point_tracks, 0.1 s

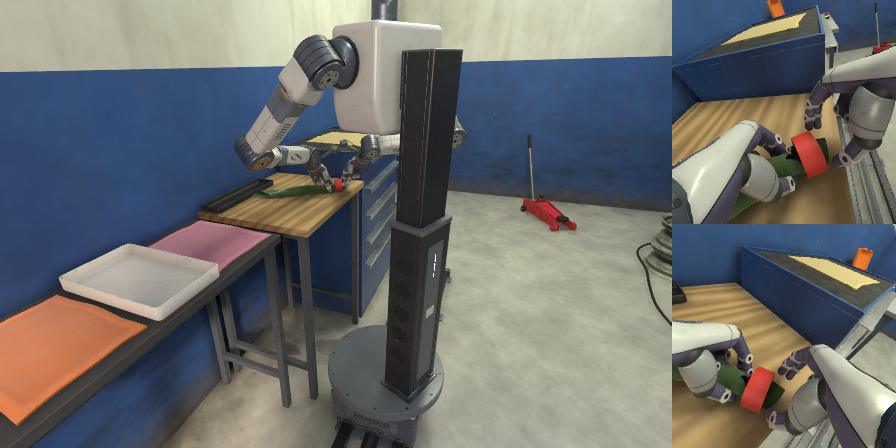R 42 -179 1527, -35 87 36, -9 -41 91, 51, tips 15 14 125, 24 79 126, 7 80 126, -10 41 66, -21 39 60. L -27 -155 1524, 39 83 40, 8 41 -91, 15, tips 15 -29 124, 24 -57 125, 6 -62 125, -9 -40 65, -21 -39 59. Base. Camera 1343, -3 -91 -41
0: (355.0, 156.2, 1.485)
1: (345.6, 184.4, 1.495)
2: (343.8, 179.5, 1.560)
3: (0.015, 0.014, 0.125)
4: (0.024, 0.079, 0.126)
5: (0.007, 0.080, 0.126)
6: (-0.010, 0.041, 0.066)
7: (-0.021, 0.039, 0.060)
10: (317.4, 162.7, 1.476)
11: (329.1, 188.7, 1.508)
12: (328.5, 186.2, 1.540)
13: (0.015, -0.029, 0.124)
14: (0.024, -0.057, 0.125)
15: (0.006, -0.062, 0.125)
16: (-0.009, -0.040, 0.065)
17: (-0.021, -0.039, 0.059)
base: (0.000, 0.000, 0.000)

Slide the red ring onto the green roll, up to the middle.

0: (354.1, 158.5, 1.489)
1: (344.7, 186.4, 1.503)
2: (343.1, 181.8, 1.561)
3: (0.015, 0.016, 0.125)
4: (0.023, 0.077, 0.126)
5: (0.007, 0.077, 0.126)
6: (-0.010, 0.041, 0.065)
7: (-0.022, 0.039, 0.059)
10: (317.4, 162.9, 1.476)
11: (329.1, 188.8, 1.510)
12: (328.6, 186.4, 1.540)
13: (0.015, -0.031, 0.124)
14: (0.024, -0.056, 0.125)
15: (0.006, -0.061, 0.125)
